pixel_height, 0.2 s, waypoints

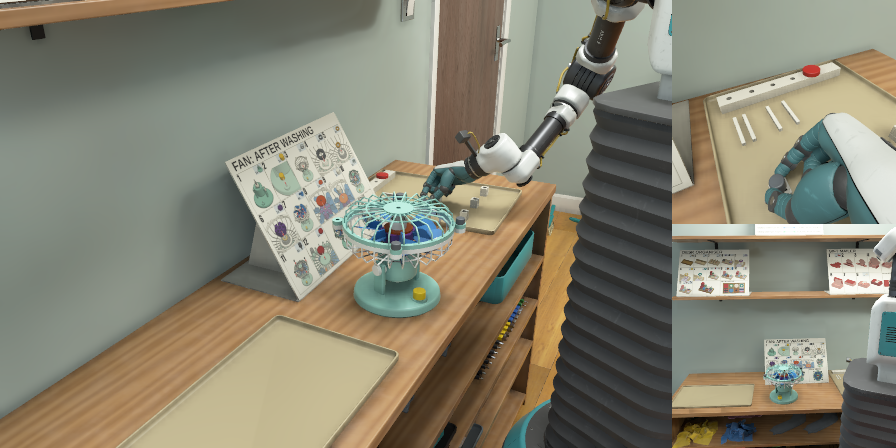R 216 590 1452, -60 77 -22, -34 0 94, 5, tips 16 33 124, 16 59 125, 7 45 63, -10 43 56, -22 42 51. Base. Camera 627, -1 41 91, 100 2 0

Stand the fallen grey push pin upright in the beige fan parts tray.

R425199037500501500501t500498500i500501501m500500500r500500501l501500500 B500500500
